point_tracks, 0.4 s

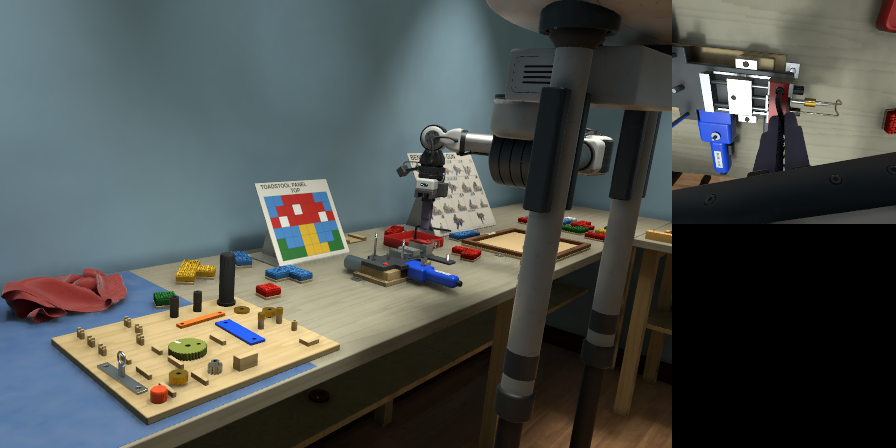R 233 2 1442, -8 99 15, 41 -11 91, 4. Base. Camera 397, 7 -98 -20
0: (429.6, 177.7, 1.424)
1: (423.5, 224.3, 1.432)
2: (425.9, 223.3, 1.453)
base: (0.000, 0.000, 0.000)

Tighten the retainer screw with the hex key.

0: (429.3, 178.1, 1.417)
1: (421.2, 224.5, 1.428)
2: (425.6, 224.1, 1.443)
